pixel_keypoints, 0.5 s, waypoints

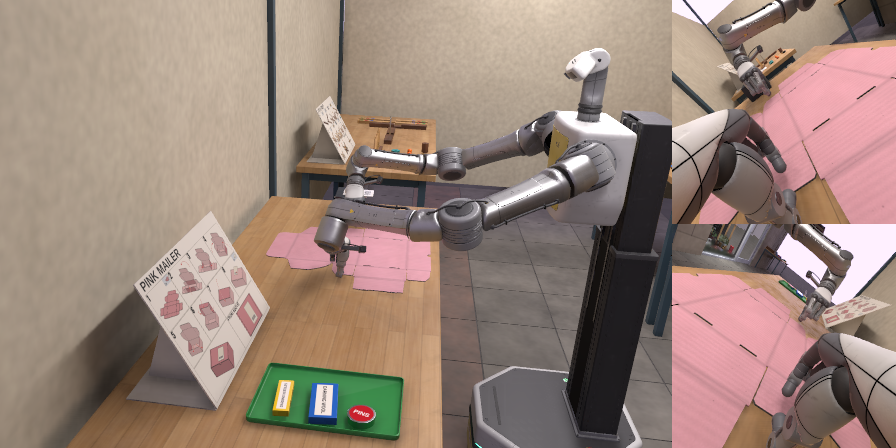R 72 5 2141, -5 99 12, -12 11 -99, 10, tips 17 32 122, 18 70 124, 6 47 80, -11 44 71. L 18 136 1795, 0 82 57, -14 57 -81, 11, tips 17 -32 122, 18 -70 124, 7 -47 80, -11 -43 71. Base. Camera 784, 3 -93 -36

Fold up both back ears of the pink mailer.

R521457503519507505519509500t500500500i500500500m500500500r500499501 L505526504504580501506569505t500500500i500500500m500500500r500500500 B500500500
